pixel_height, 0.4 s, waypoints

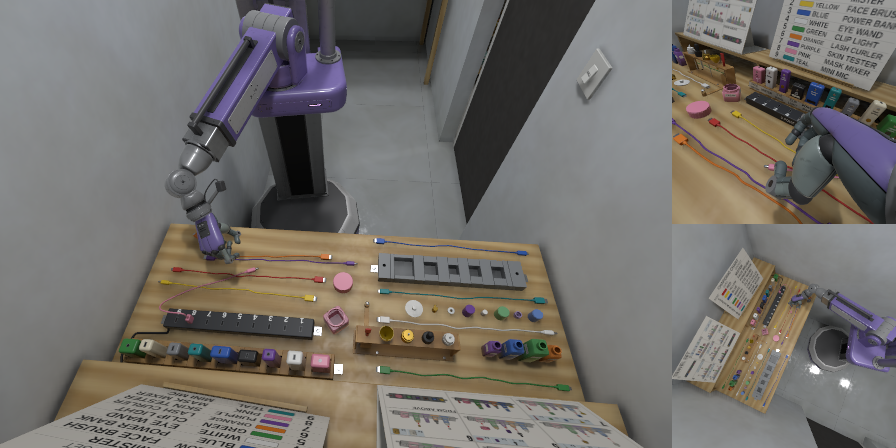R -283 793 440, 48 88 6, 11 1 -99, 11, tips 17 26 104, 17 69 105, 6 36 86, -9 31 78, -18 32 70. Base. Camera 891, -2 83 55, 100 2 0

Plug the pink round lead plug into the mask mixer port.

R246265031500479500493t501506499i501494499m500500499r500500499l500500501 B500500500
